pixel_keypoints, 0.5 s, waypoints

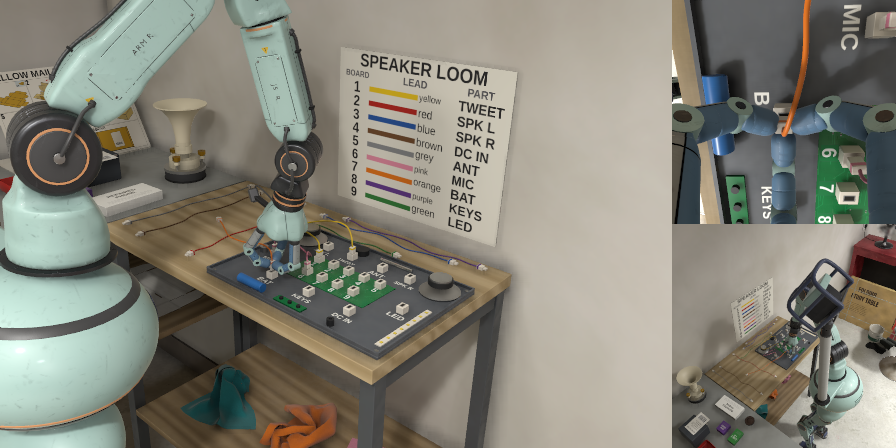R -124 84 1259, -24 81 54, 93 4 35, 7, tips 0 -13 131, 12 7 131, -7 4 129. Base. Camera 603, 2 -92 -39

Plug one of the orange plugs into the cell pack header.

R448490500430564501441563499t501512491i484487485m508495493 B500500500
